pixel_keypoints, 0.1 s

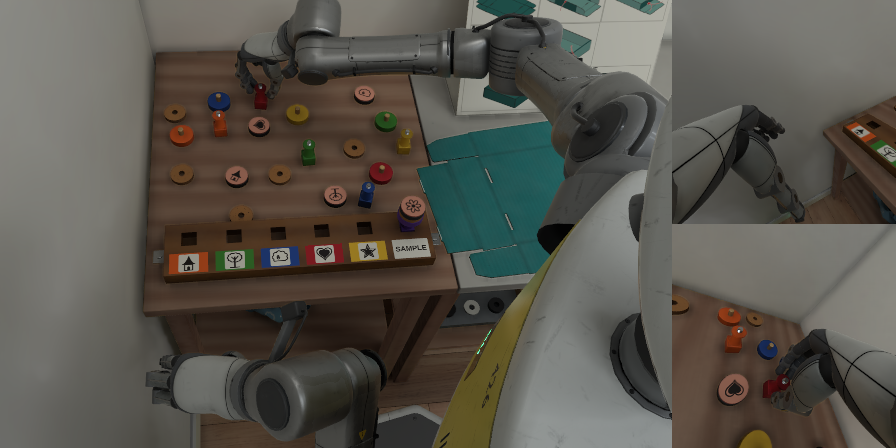R -149 -269 1195, -7 51 86, -89 -43 18, 26, tips 15 30 134, 26 71 136, 6 73 135, -11 43 72. L -164 191 796, -10 18 98, 99 1 10, 104, tips 9 10 133, 25 -112 135, 6 -113 135, -11 -113 131. Base. Camera 1718, 7 -51 -86

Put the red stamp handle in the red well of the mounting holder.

R422231503431304504419296502t502509500i500494500m500489500r500501500 L366722500 B500500500
